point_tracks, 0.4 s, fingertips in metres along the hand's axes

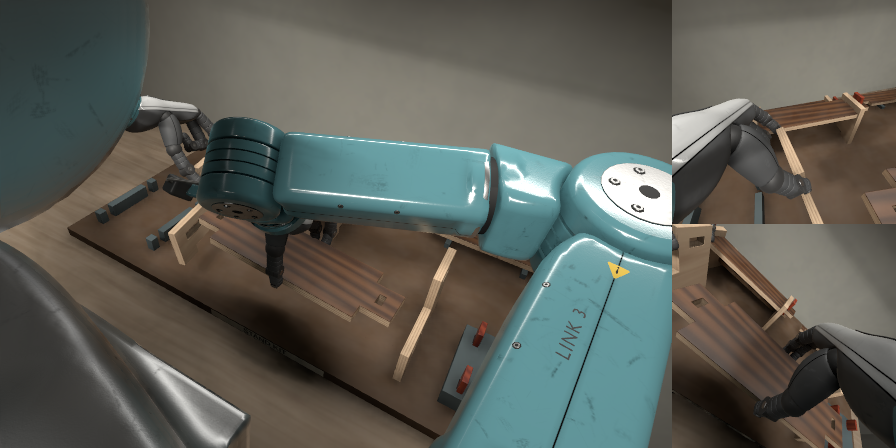R -48 43 542, -7 76 65, 50 -54 68, 78, tips 18 3 125, 21 97 125, 4 96 125. L -202 -96 672, 48 78 41, -32 59 -74, 45, tips 15 -5 125, 16 -85 125, 7 -44 63. Camera 547, 8 -75 -65
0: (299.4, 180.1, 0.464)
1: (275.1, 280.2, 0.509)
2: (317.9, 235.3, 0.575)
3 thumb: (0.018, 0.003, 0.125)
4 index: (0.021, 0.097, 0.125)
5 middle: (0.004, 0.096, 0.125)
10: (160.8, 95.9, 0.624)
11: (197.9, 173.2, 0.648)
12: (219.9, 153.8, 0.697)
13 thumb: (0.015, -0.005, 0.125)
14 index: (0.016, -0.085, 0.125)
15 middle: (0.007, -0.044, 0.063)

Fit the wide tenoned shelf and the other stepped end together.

0: (299.6, 179.8, 0.464)
1: (278.9, 276.1, 0.513)
2: (315.0, 238.1, 0.570)
3 thumb: (0.018, 0.029, 0.123)
4 index: (0.021, 0.084, 0.126)
5 middle: (0.004, 0.084, 0.126)
10: (179.7, 111.2, 0.635)
11: (212.6, 186.6, 0.659)
12: (233.1, 171.8, 0.693)
13 thumb: (0.017, -0.034, 0.122)
14 index: (0.018, -0.056, 0.120)
